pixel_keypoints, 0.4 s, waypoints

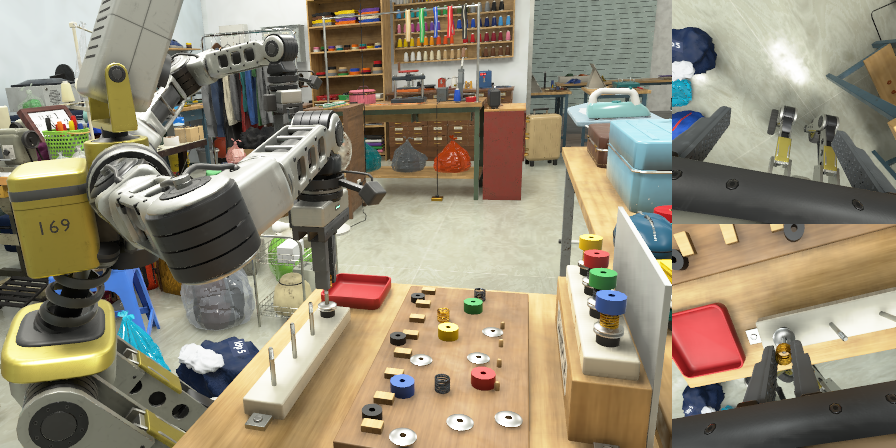R -15 78 806, 6 96 27, -31 28 -91, 16. L -109 -182 1261, 6 96 27, 38 23 -89, 110. Base. Camera 377, -6 -96 -27

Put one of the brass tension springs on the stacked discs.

R484470504492584495487592514 B500500500
